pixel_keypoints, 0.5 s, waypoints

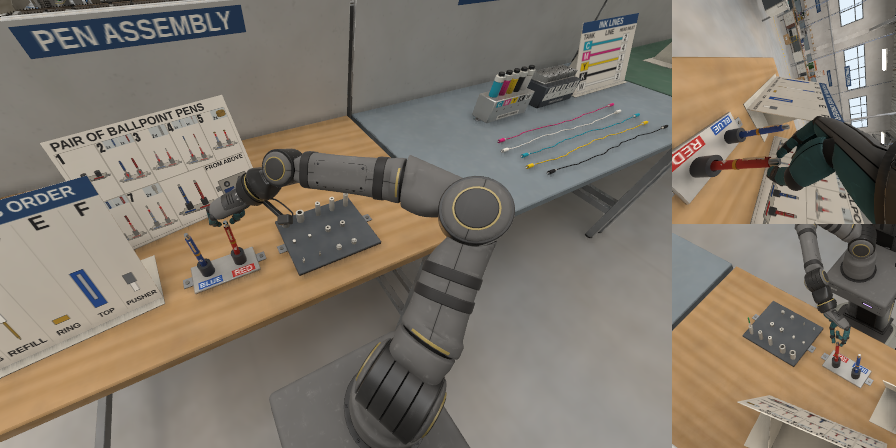R -242 -4 623, -33 34 88, -89 20 -41, 7, tips 12 25 104, 13 54 105, 5 37 61. Base. Camera 614, 0 -67 -74

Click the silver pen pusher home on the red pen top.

R386452477396486483379491478t500499500i499500500m500500500 B500500499
